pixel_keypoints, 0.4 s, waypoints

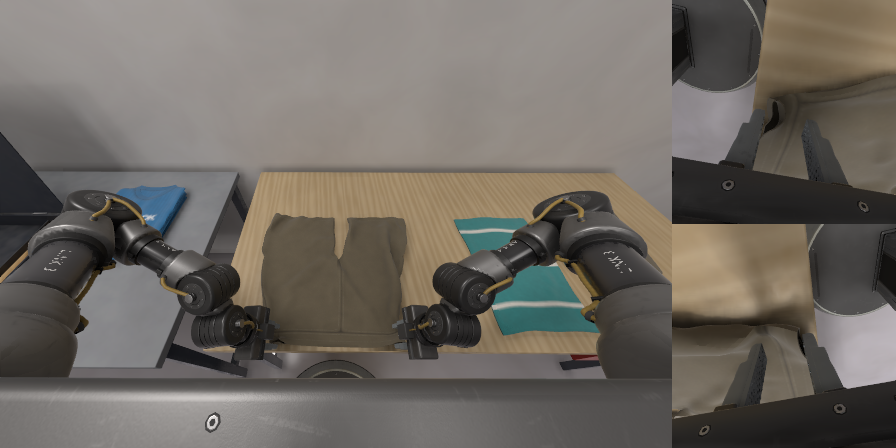R 168 300 601, -26 51 82, 0 85 -53, 37. L -168 301 602, 26 50 82, 0 -85 52, 38. Base. Head 0 52. Camera 1497, 0 -62 -79

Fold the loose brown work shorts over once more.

R593640483565645476571685451 L405636485433641478427682453 B500500500
